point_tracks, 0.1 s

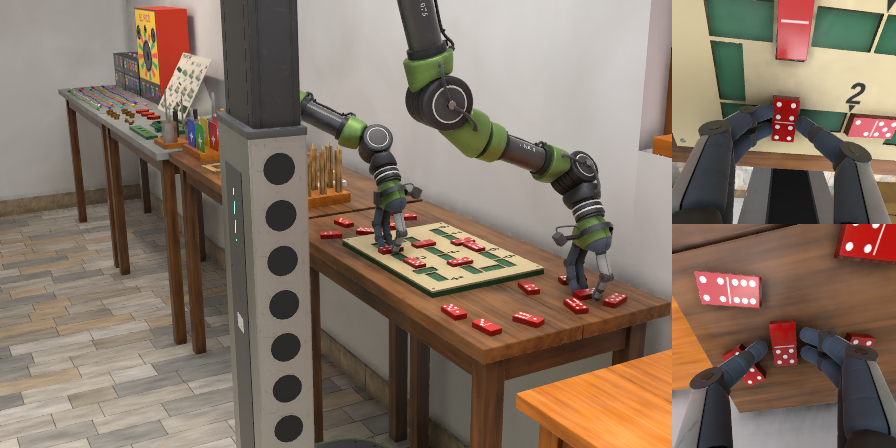R 511 132 1737, 2 96 29, -37 -26 89, 36, tips 0 -27 145, 12 26 147, -12 26 147. L 127 48 1987, 2 96 29, 45 25 -86, 22, tips 0 21 145, 12 -19 147, -12 -19 147. Base. Camera 1452, -2 -96 -29
0: (591.0, 231.4, 1.703)
1: (595.7, 292.6, 1.712)
2: (578.3, 283.5, 1.762)
3: (0.000, -0.027, 0.145)
4: (0.012, 0.026, 0.147)
5: (-0.012, 0.026, 0.147)
10: (389.9, 193.4, 1.953)
11: (394.5, 246.0, 1.969)
12: (385.2, 241.1, 2.005)
13: (0.000, 0.021, 0.145)
14: (0.012, -0.019, 0.147)
15: (-0.012, -0.019, 0.147)
base: (0.000, 0.000, 0.000)

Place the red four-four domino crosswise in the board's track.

0: (590.8, 231.5, 1.702)
1: (595.5, 292.5, 1.713)
2: (578.4, 283.7, 1.761)
3: (0.000, -0.025, 0.145)
4: (0.012, 0.023, 0.147)
5: (-0.012, 0.023, 0.147)
10: (389.6, 193.5, 1.953)
11: (392.6, 245.2, 1.975)
12: (386.6, 242.0, 1.999)
13: (0.000, 0.014, 0.143)
14: (0.012, -0.013, 0.145)
15: (-0.012, -0.013, 0.145)
